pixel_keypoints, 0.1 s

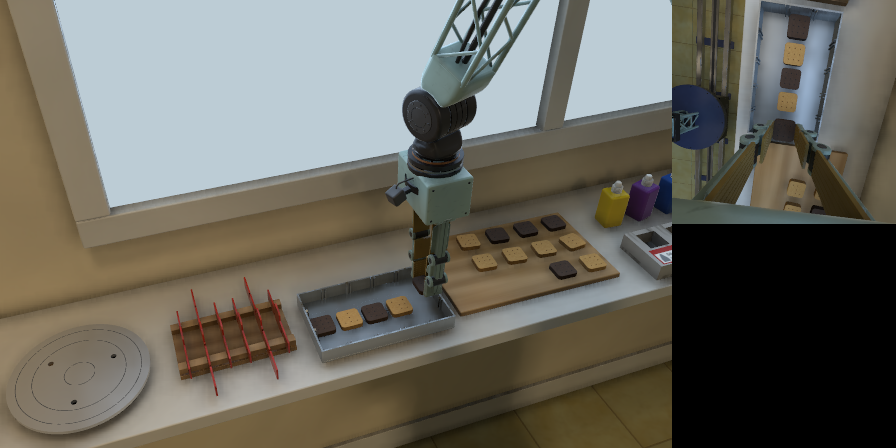R 167 94 1208, 3 80 60, -33 -56 76, 41. Camera 873, -1 -80 -60

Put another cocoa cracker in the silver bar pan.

R592501504594593505581564501
